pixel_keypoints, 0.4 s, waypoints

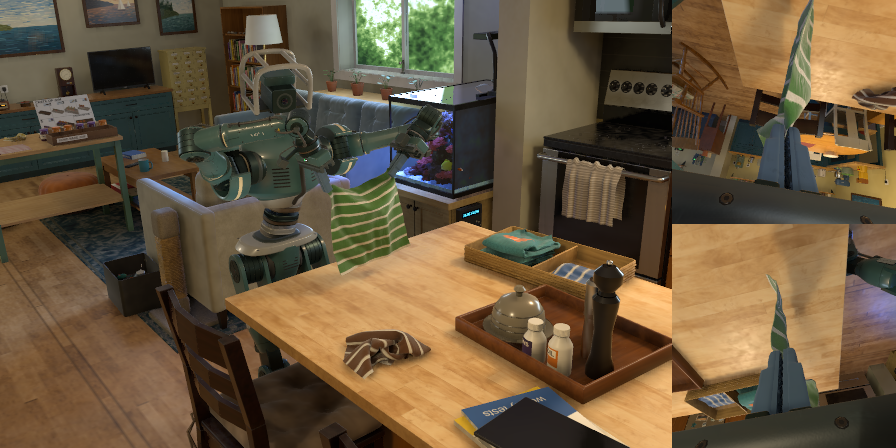R -26 -102 1857, 35 78 51, -60 -24 77, 2. L 164 -154 1980, -57 81 -15, 55 24 -80, 3. Base. Camera 843, -5 -94 -33

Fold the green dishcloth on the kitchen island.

R476384501493439503489438499 L578369503559417499552414503 B500500500
